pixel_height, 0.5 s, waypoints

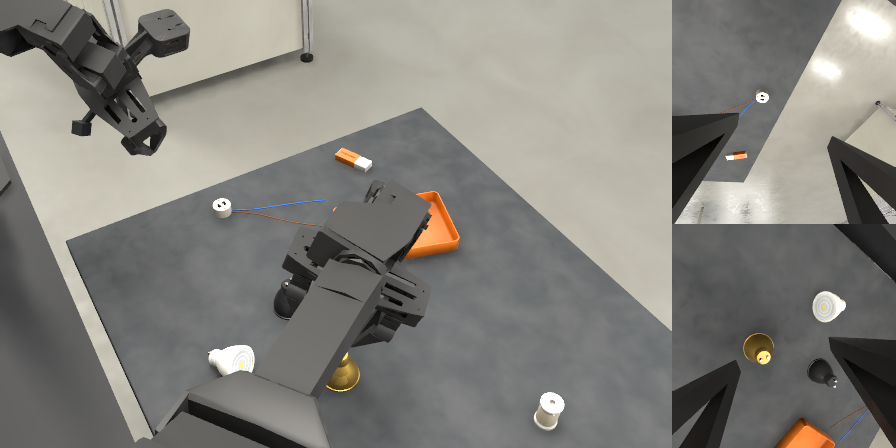R -7 654 484, -31 95 8, -91 -33 26, 66. L -252 581 735, 10 92 39, -63 -24 74, 66. Camera 808, 0 72 70, 100 0 0

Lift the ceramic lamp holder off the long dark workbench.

R362344117542449516500 L162157167527492477500
